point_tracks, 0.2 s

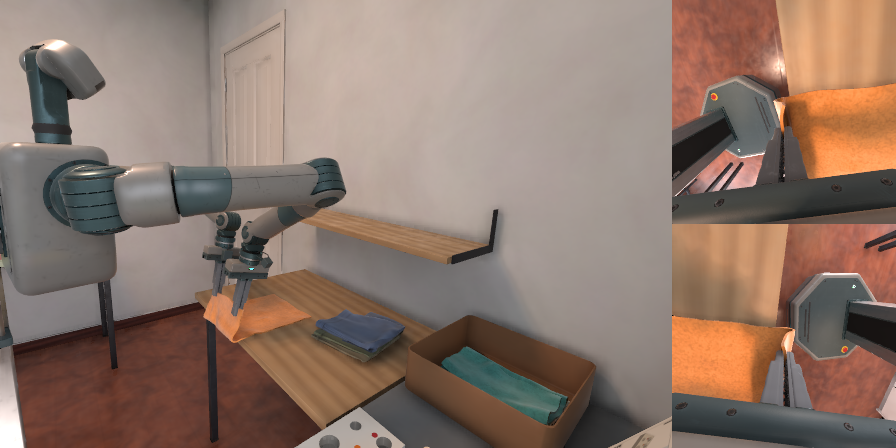R -314 276 1034, -26 96 12, -74 -12 -66, 3. L -427 245 1170, -16 99 -1, 74 12 66, 3. Base. Camera 564, 4 -98 -19
0: (244.7, 274.6, 1.020)
1: (239.3, 309.9, 1.042)
2: (232.5, 310.3, 1.026)
10: (221.2, 258.3, 1.171)
11: (219.0, 291.4, 1.177)
12: (212.7, 291.5, 1.162)
base: (0.000, 0.000, 0.000)

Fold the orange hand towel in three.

0: (251.3, 280.3, 1.038)
1: (245.0, 315.1, 1.058)
2: (238.3, 315.4, 1.042)
10: (227.0, 263.6, 1.189)
11: (224.0, 296.2, 1.194)
12: (217.8, 296.2, 1.178)
